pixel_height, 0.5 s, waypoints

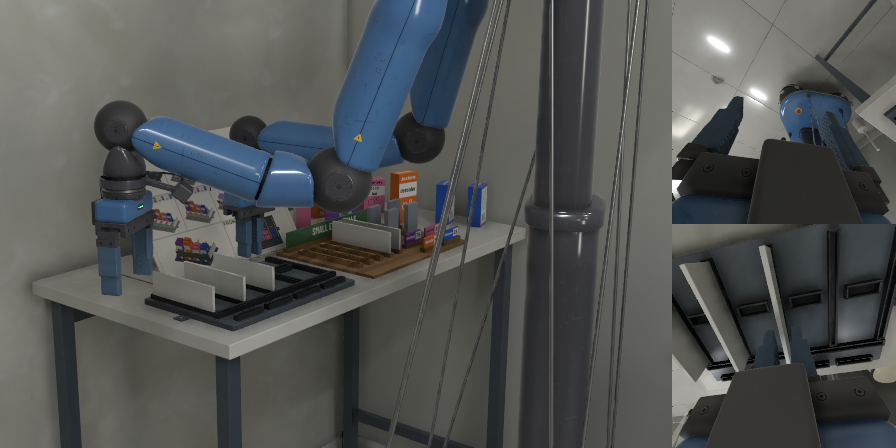R -165 558 1963, -1 100 0, 63 0 78, 19. L -306 465 1485, 0 100 0, 25 0 97, 94. Base. Camera 640, 0 25 97, 100 0 0

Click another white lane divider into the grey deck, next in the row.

R307218110500500499500 L127275175 B500500500
